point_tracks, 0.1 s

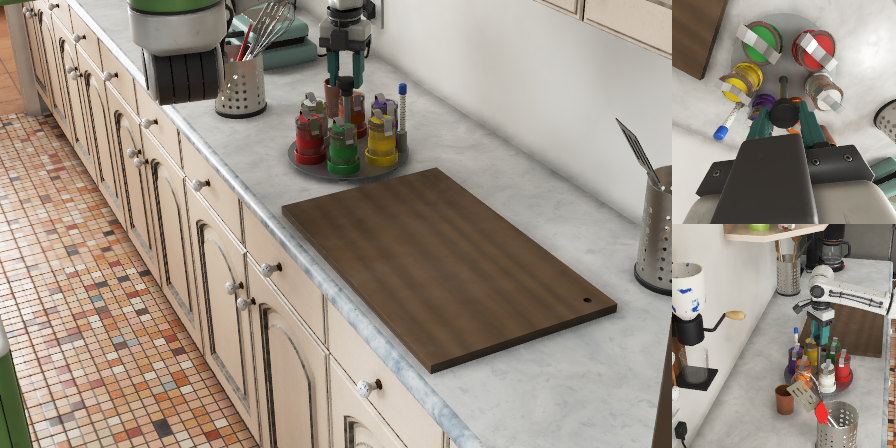R 21 -293 2067, 3 87 49, -95 -13 29, 40. Base. Camera 1824, -3 -87 -49
0: (343.9, 21.8, 2.008)
1: (359.5, 80.3, 2.058)
2: (331.3, 77.6, 2.076)
base: (0.000, 0.000, 0.000)

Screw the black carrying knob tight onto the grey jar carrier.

0: (344.1, 22.0, 2.008)
1: (362.3, 80.9, 2.056)
2: (329.0, 77.6, 2.077)
